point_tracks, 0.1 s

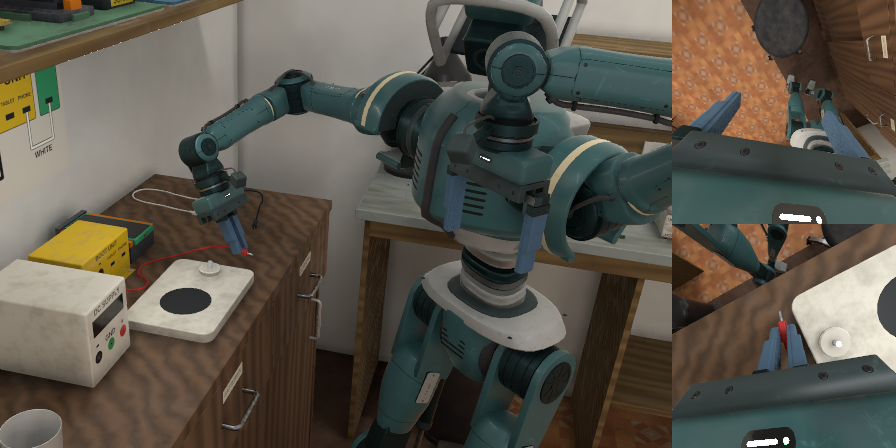R -196 45 1419, 35 91 20, -46 36 -81, 10. L 179 19 832, -6 90 43, -55 -39 74, 110. Base. Camera 713, 6 -90 -43
0: (215.1, 190.5, 1.395)
1: (242.1, 242.5, 1.431)
2: (233.7, 248.1, 1.407)
10: (501.8, 142.8, 0.780)
11: (449.1, 218.2, 0.880)
12: (527.1, 262.6, 0.784)
base: (0.000, 0.000, 0.000)

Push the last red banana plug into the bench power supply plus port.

0: (214.7, 173.9, 1.385)
1: (237.1, 230.1, 1.406)
2: (229.3, 233.1, 1.392)
10: (501.7, 142.8, 0.780)
11: (449.0, 218.2, 0.880)
12: (527.0, 262.5, 0.784)
